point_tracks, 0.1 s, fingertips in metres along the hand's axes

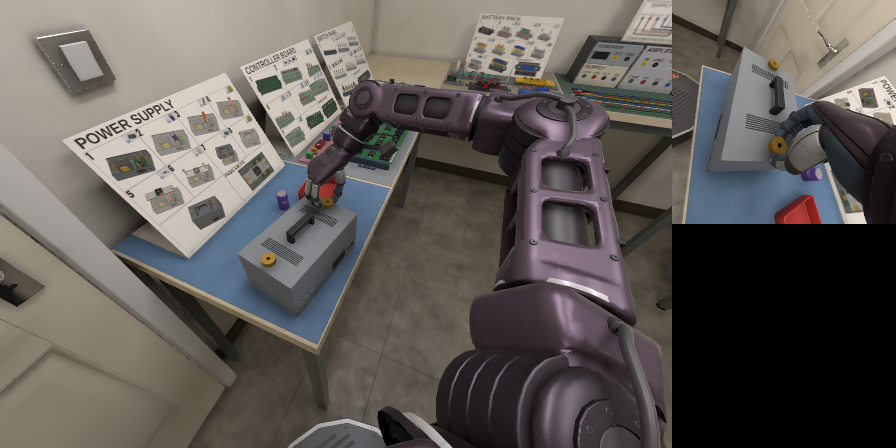R -18 -49 540, 0 69 72, -90 32 -31, 21, tips 13 23 104, 20 56 105, 6 56 105, -8 35 47, -18 35 42. Base. Head -31 46. Camera 483, 0 -70 -72
0: (324.4, 148.4, 0.454)
1: (335.0, 196.9, 0.547)
2: (317.5, 202.6, 0.534)
3 thumb: (0.013, 0.023, 0.104)
4 index: (0.020, 0.056, 0.105)
5 middle: (0.006, 0.056, 0.105)
6 ring: (-0.008, 0.035, 0.047)
7 little: (-0.018, 0.035, 0.042)
base: (0.000, 0.000, 0.000)
head: (-0.537, 0.798)

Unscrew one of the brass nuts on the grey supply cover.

0: (324.8, 148.3, 0.453)
1: (336.6, 200.3, 0.538)
2: (316.7, 200.0, 0.539)
3 thumb: (0.013, 0.022, 0.104)
4 index: (0.020, 0.057, 0.105)
5 middle: (0.006, 0.057, 0.105)
6 ring: (-0.008, 0.034, 0.047)
